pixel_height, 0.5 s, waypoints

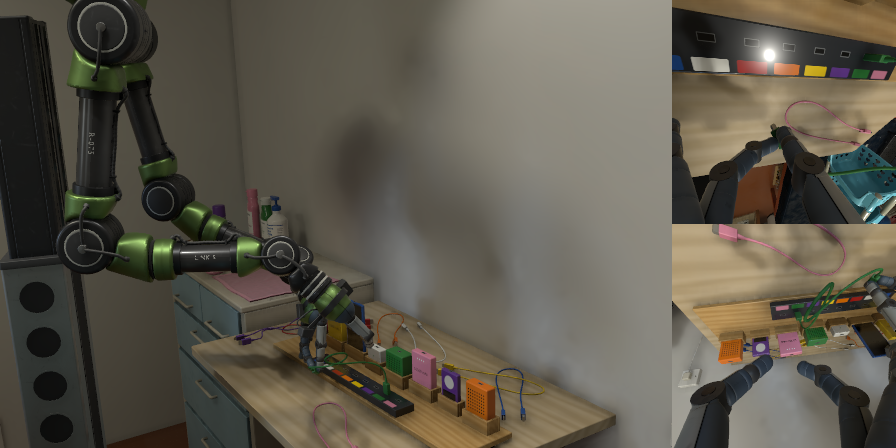R 21 538 1328, 44 79 43, -59 -10 80, 66, tips 0 -21 145, 12 104 128, -12 21 147. L -72 661 1503, 4 94 -33, 51 -31 -80, 41, tips 0 0 152, 12 -103 129, -12 -13 147. Base. Camera 748, -1 23 97, 100 5 0

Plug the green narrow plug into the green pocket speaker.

R372344196512500504501t500500499i500500500m500500500 L300368070577540486485t500483493i500499500m500525487 B500500500
